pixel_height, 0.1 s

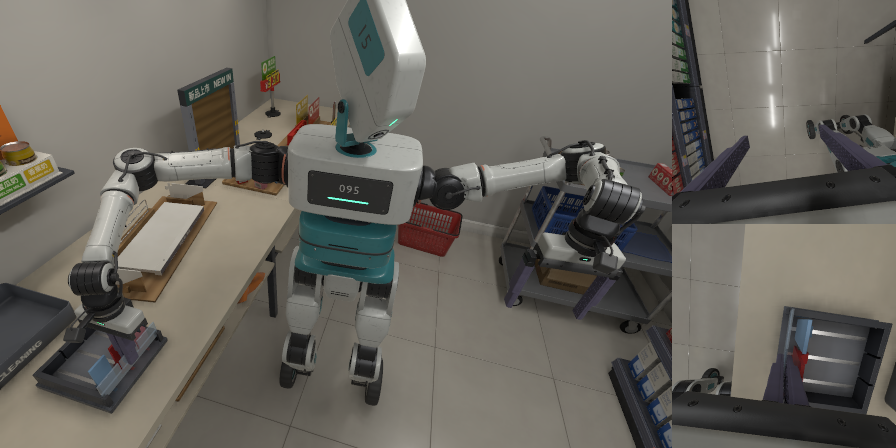R -430 783 475, 0 100 -1, -97 0 26, 3. L 470 545 481, 0 100 0, -99 0 16, 128. Base. Camera 851, 4 60 80, 100 -7 0

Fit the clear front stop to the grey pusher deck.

R130358057500500500497 L543305306 B500500500
